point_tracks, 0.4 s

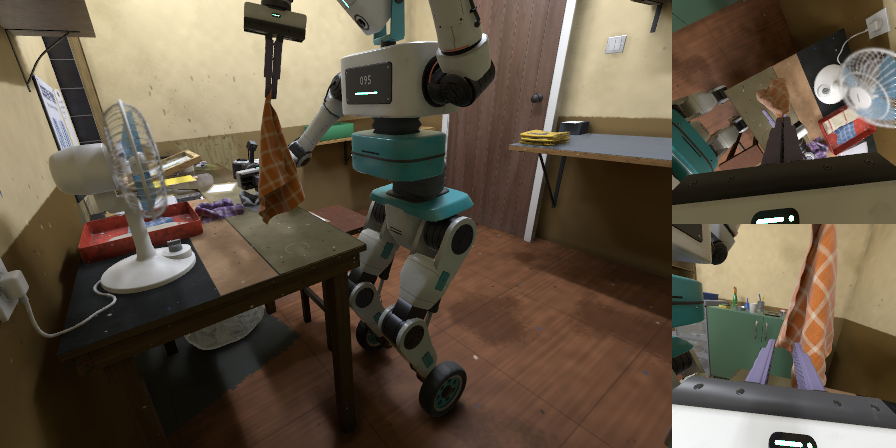R -131 -100 839, 65 28 -71, -76 29 -58, 34. L -151 -302 736, -13 94 33, -96 -4 -27, 2. Base. Camera 1134, -6 -92 -38
0: (262.9, 176.9, 0.923)
1: (293.8, 182.8, 0.854)
2: (276.5, 187.3, 0.823)
10: (273.4, 33.6, 0.697)
11: (265.0, 91.6, 0.733)
12: (274.6, 93.1, 0.739)
base: (0.000, 0.000, 0.000)

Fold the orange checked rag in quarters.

0: (264.7, 177.9, 0.915)
1: (296.0, 184.0, 0.845)
2: (278.6, 188.6, 0.814)
10: (273.5, 33.7, 0.697)
11: (264.9, 91.7, 0.734)
12: (274.9, 93.1, 0.740)
